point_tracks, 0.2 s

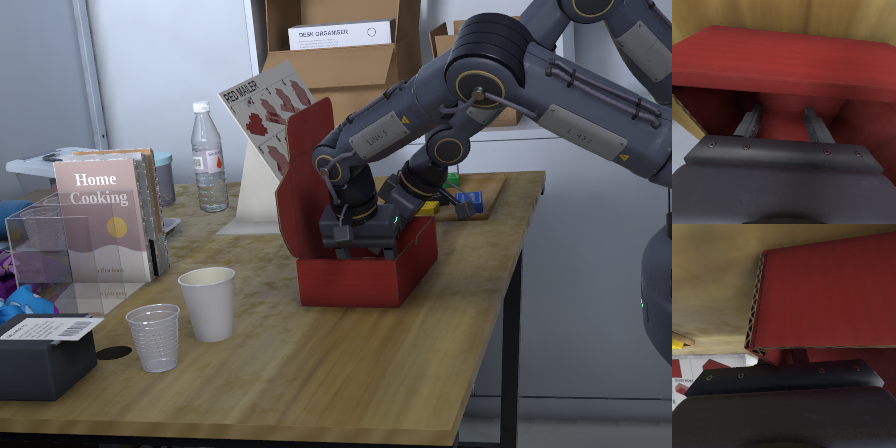R 72 31 1839, -45 73 51, -38 36 -85, 17. L 55 80 1704, 20 80 56, -94 0 34, 60. Base. Camera 1296, -10 -96 -26
0: (413.9, 187.2, 1.777)
1: (382.5, 237.6, 1.855)
2: (374.6, 246.2, 1.823)
10: (356.1, 211.9, 1.636)
11: (346.6, 275.1, 1.717)
12: (396.6, 275.8, 1.690)
base: (0.000, 0.000, 0.000)

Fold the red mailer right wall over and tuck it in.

0: (415.7, 197.5, 1.781)
1: (383.6, 246.6, 1.859)
2: (376.1, 255.0, 1.830)
10: (356.8, 216.7, 1.638)
11: (347.5, 280.0, 1.718)
12: (397.6, 280.6, 1.691)
base: (0.000, 0.000, 0.001)
